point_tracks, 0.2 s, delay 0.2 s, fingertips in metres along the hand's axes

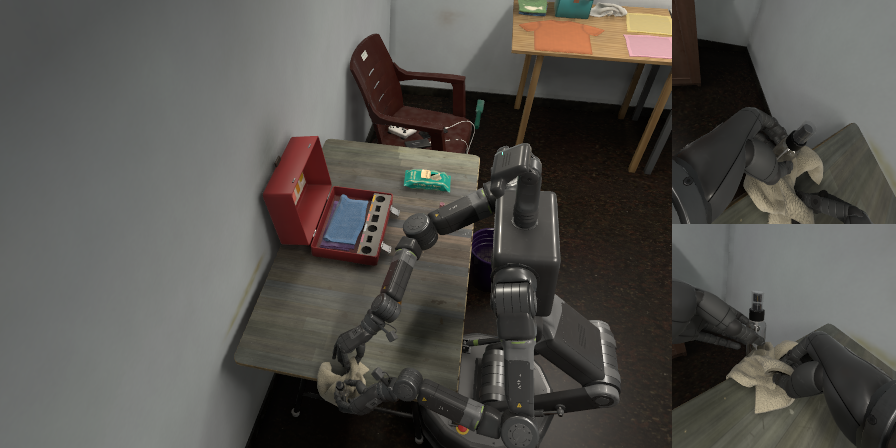R 42 441 1691, -7 89 44, -95 7 -29, 0, tips 18 39 124, 23 53 127, 4 46 125, -12 47 121, -27 85 110. L 17 489 1622, -62 -16 77, 50 -84 22, 27, tips 8 -26 124, 20 -66 125, 4 -69 126, -13 -67 122, -27 -64 109. Base. Camera 2257, -4 -71 -71
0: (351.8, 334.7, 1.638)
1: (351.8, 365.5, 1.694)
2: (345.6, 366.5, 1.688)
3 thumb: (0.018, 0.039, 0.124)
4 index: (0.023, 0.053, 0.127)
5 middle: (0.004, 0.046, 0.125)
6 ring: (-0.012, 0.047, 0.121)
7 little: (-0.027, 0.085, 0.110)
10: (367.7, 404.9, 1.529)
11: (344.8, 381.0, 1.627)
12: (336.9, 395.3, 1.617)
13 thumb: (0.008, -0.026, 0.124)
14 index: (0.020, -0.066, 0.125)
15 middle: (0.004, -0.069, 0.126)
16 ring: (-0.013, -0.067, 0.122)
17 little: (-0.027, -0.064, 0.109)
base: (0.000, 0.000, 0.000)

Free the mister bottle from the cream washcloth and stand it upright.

0: (351.9, 332.2, 1.646)
1: (351.8, 362.8, 1.703)
2: (345.7, 363.8, 1.697)
3 thumb: (0.021, 0.080, 0.099)
4 index: (0.018, 0.024, 0.112)
5 middle: (0.006, 0.035, 0.118)
10: (367.7, 405.1, 1.530)
11: (343.6, 383.4, 1.626)
12: (338.2, 393.2, 1.619)
13 thumb: (0.015, -0.067, 0.105)
14 index: (0.020, -0.042, 0.116)
15 middle: (0.004, -0.055, 0.121)
16 ring: (-0.013, -0.064, 0.121)
17 little: (-0.027, -0.065, 0.109)
